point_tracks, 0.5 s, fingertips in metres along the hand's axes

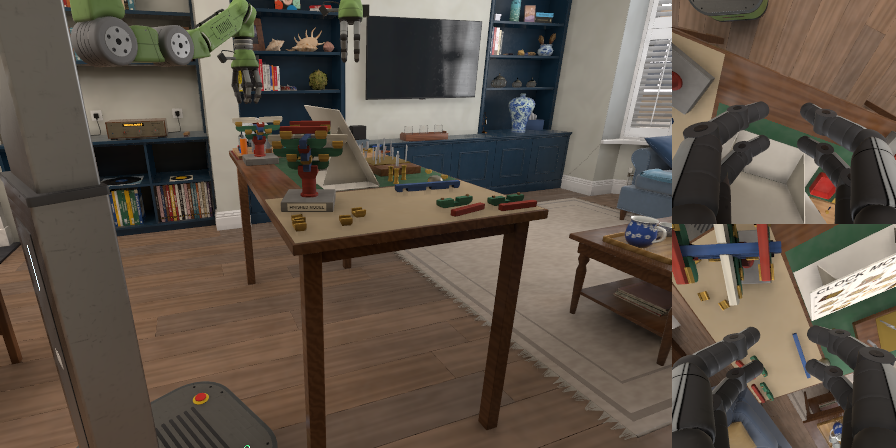R 43 -493 1170, 1 95 32, 5 -32 94, 43, tips 18 -29 147, 18 30 147, -18 29 147, -18 -29 147. L -293 -414 1315, 1 95 33, -65 -24 72, 28, tips 18 22 147, 18 -22 147, -18 -22 147, -18 22 147. Base. Camera 1158, -1 -94 -33
0: (349.7, 9.7, 1.131)
1: (349.4, 54.6, 1.140)
2: (349.8, 56.2, 1.199)
3 thumb: (0.018, -0.029, 0.147)
4 index: (0.018, 0.030, 0.147)
5 middle: (-0.018, 0.029, 0.147)
6 ring: (-0.018, -0.029, 0.147)
10: (243.6, 58.6, 1.276)
11: (243.1, 97.7, 1.333)
12: (250.2, 97.9, 1.298)
13 thumb: (0.018, 0.022, 0.147)
14 index: (0.018, -0.022, 0.147)
15 middle: (-0.018, -0.022, 0.147)
16 ring: (-0.018, 0.022, 0.147)
base: (0.000, 0.000, 0.000)

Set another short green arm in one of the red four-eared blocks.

0: (349.7, 9.7, 1.131)
1: (349.3, 54.6, 1.140)
2: (349.7, 56.2, 1.199)
3 thumb: (0.018, -0.030, 0.147)
4 index: (0.018, 0.029, 0.147)
10: (243.5, 58.7, 1.276)
11: (243.0, 97.7, 1.333)
12: (250.2, 97.9, 1.298)
base: (-0.062, -0.118, 0.032)
